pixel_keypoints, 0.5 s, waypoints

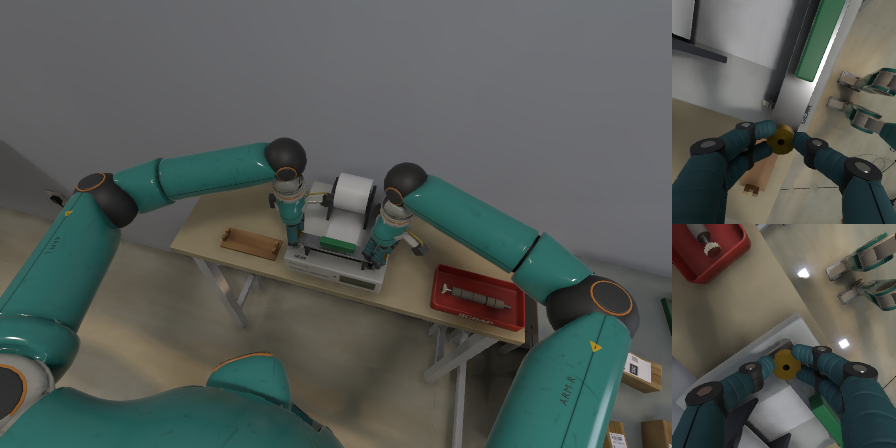R 103 64 766, -5 55 84, -73 55 -40, 16, tips 0 -17 145, 12 15 146, -12 18 147. L -91 18 786, -3 54 84, 2 84 -54, 16, tips 0 16 145, 12 -15 146, -12 -18 146. Base. Camera 1586, 4 -55 -84

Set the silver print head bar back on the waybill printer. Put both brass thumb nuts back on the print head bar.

R555499500550546488541540512t500524489i500482493m500478491 L452461502452512511461507493t500476487i500520491m500520492 B500500500
